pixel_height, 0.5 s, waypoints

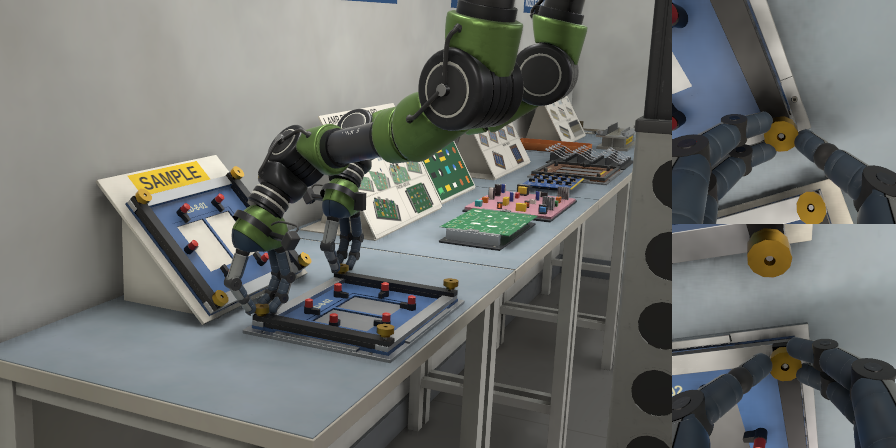R 19 428 1583, 0 100 0, 48 0 88, 14, tips 0 -18 144, 12 11 146, -12 16 146. L -107 430 1335, 0 100 -1, -79 0 -61, 14, tips 0 17 144, 12 -17 147, -12 -12 146. Base. Camera 468, 1 22 98, 100 -3 0

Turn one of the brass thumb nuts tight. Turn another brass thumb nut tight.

R340262040500494501486t500504499i500498499m500496499 L259303039501494500486t500496499i500505499m500503499 B500500500
